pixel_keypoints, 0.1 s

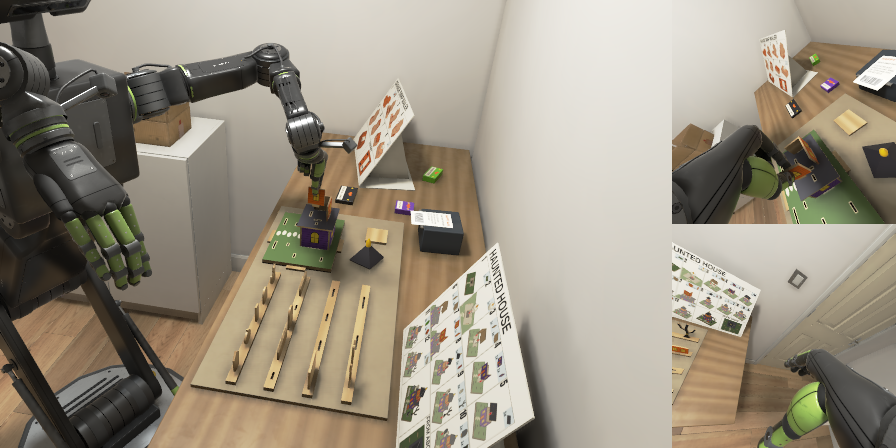R -278 34 638, -7 85 52, 83 34 -45, 96, tips 15 -12 123, 21 106 124, 4 106 125, -13 107 122, -28 104 102. L -49 -90 1317, -7 83 55, -18 53 -83, 0, tips 15 -39 124, 17 -54 125, 7 -44 69, -10 -41 61, -21 -40 56. Base. Camera 806, 7 -85 -52

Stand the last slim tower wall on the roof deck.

R257407500 L483383524481449523481444523t502495499i501505498m500500500r500500500l500500499 B500500500
